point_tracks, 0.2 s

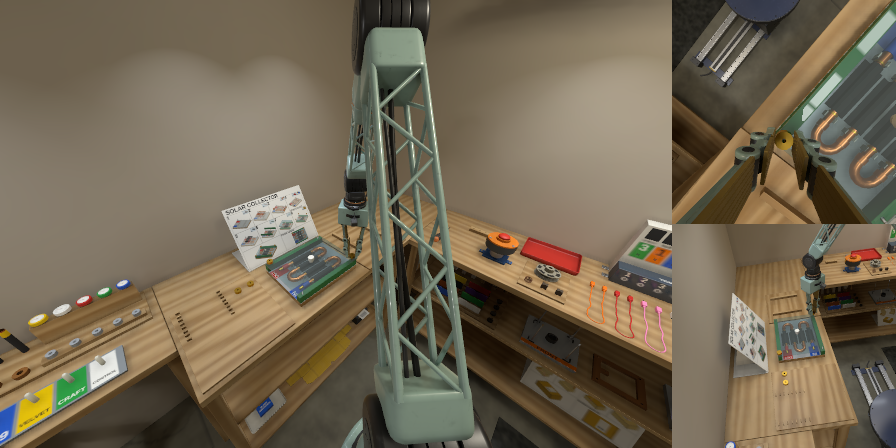R 73 125 1031, 0 84 54, -98 -12 18, 26. Base. Camera 759, 0 -85 -53
0: (352.5, 228.8, 0.967)
1: (356.4, 251.9, 1.027)
2: (346.2, 250.4, 1.035)
base: (0.000, 0.000, 0.000)

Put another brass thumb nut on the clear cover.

0: (352.2, 229.7, 0.970)
1: (353.5, 252.3, 1.032)
2: (349.0, 251.7, 1.036)
